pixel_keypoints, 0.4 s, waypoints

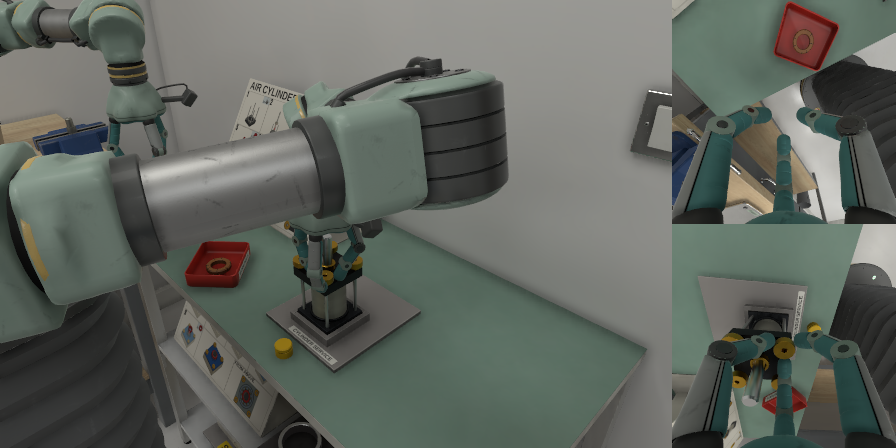R -16 75 734, 2 87 50, -96 16 -23, 28, tips 0 -21 147, 19 11 146, -20 12 146. L -338 -107 890, 2 87 50, 70 34 -63, 34, tips 0 25 146, 21 -13 147, -22 -13 147. Base. Camera 566, -3 -86 -50

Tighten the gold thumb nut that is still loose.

R485467500497560519480588480t500497500i502501501m500500500 L299313500t500500501i500500500m500500500 B500500500
